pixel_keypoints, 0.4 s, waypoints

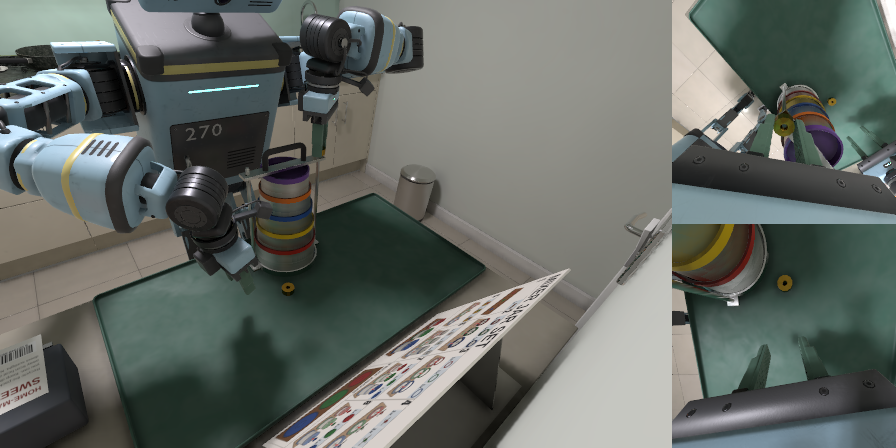R -179 105 628, 8 68 73, 75 44 -49, 40. L -36 -164 721, -8 80 59, -20 57 -80, 27. Base. Camera 572, 9 -80 -59

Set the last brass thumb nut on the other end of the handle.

R438522645 L486301502482389517484384487 B500500500
